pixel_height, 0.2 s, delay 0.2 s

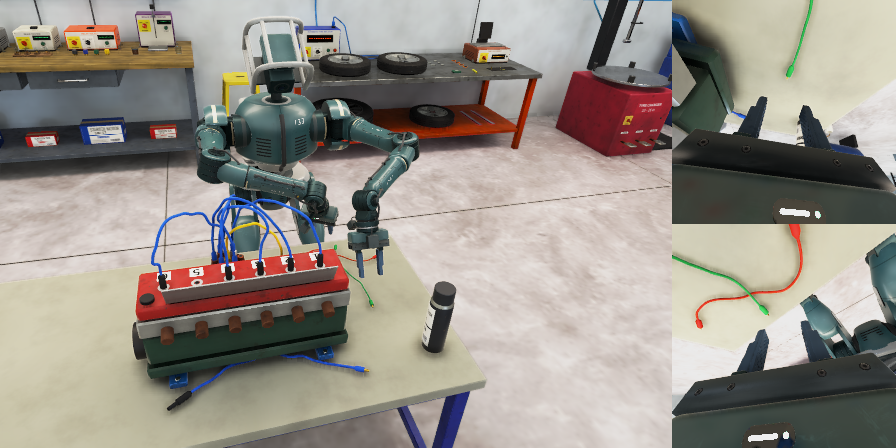R -5 855 1287, 12 89 45, -96 -1 27, 46. L 140 845 1054, 13 89 -43, 96 0 29, 46. Base. Camera 954, 3 54 84, 100 -5 0

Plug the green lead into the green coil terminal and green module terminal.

R335231074513510496500 L371282076485530498500 B500500500
